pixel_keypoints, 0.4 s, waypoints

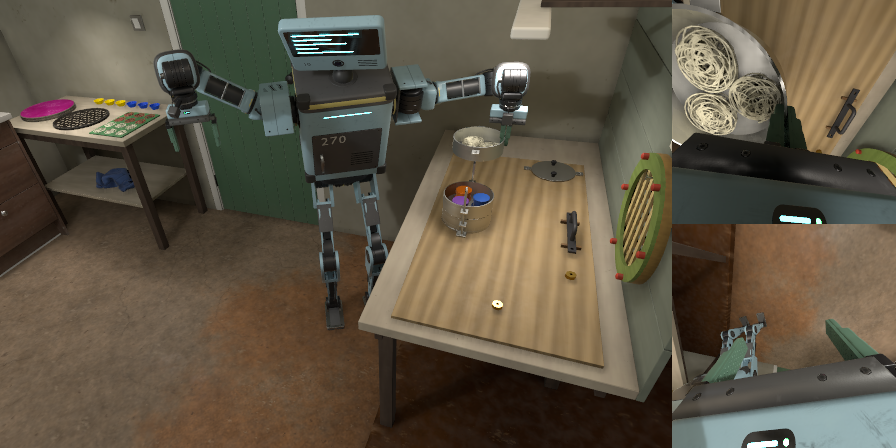R -411 -237 1315, 7 81 58, -99 14 -7, 110. L 570 -279 1504, 8 81 58, 93 16 -34, 3. Base. Camera 973, -7 -81 -58

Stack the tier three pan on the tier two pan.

R351321500383376500340384500 L666357460662408463658408461
